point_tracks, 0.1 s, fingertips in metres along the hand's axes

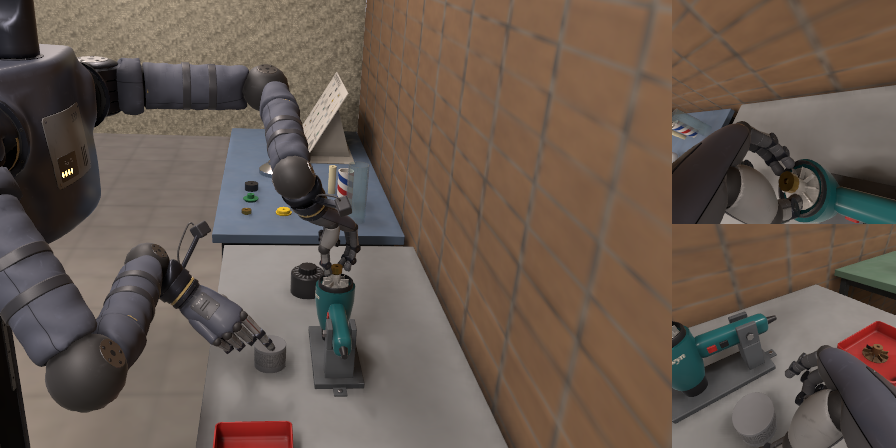R -151 195 1185, 41 55 73, 71 31 -63, 57, tips 15 -3 125, 15 96 125, 6 43 75, -10 40 66, -22 39 59. L 2 80 1260, -5 92 38, -69 24 -68, 28, tips 15 -25 124, 24 -68 125, 6 -68 125, -10 -40 66, -21 -39 60. Camera 735, 5 -92 -39
0: (213.6, 301.4, 1.098)
1: (236.9, 323.9, 1.209)
2: (264.2, 341.9, 1.160)
3 thumb: (0.015, -0.003, 0.125)
4 index: (0.015, 0.096, 0.125)
5 middle: (0.006, 0.043, 0.075)
6 ring: (-0.010, 0.040, 0.066)
7 little: (-0.022, 0.039, 0.059)
10: (339.3, 206.3, 1.214)
11: (326.9, 269.0, 1.244)
12: (344.6, 261.7, 1.277)
13 thumb: (0.015, -0.025, 0.124)
14 index: (0.024, -0.068, 0.125)
15 middle: (0.006, -0.068, 0.125)
16 ring: (-0.010, -0.040, 0.066)
17 little: (-0.021, -0.039, 0.060)

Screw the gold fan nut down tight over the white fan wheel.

0: (213.6, 301.3, 1.097)
1: (236.9, 323.8, 1.209)
2: (264.1, 341.7, 1.160)
5 middle: (0.006, 0.044, 0.074)
6 ring: (-0.010, 0.040, 0.065)
10: (339.1, 206.7, 1.214)
11: (331.6, 270.9, 1.239)
12: (338.7, 260.3, 1.282)
16 ring: (-0.010, -0.041, 0.065)
